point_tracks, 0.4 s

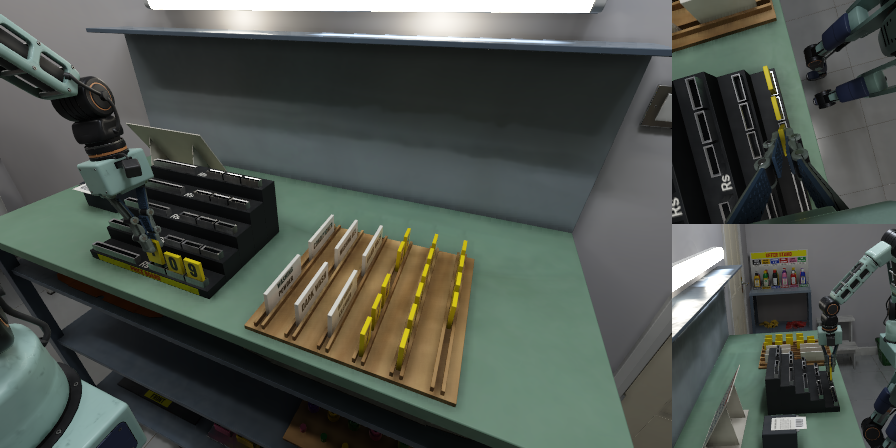R -383 35 701, 15 87 46, -39 48 -78, 7. Base. Camera 505, 1 -85 -53
0: (124.2, 186.4, 0.646)
1: (154.8, 236.8, 0.711)
2: (144.2, 243.5, 0.691)
base: (0.000, 0.000, 0.000)

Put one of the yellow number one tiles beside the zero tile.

0: (126.3, 191.2, 0.652)
1: (155.1, 241.6, 0.715)
2: (147.3, 246.6, 0.700)
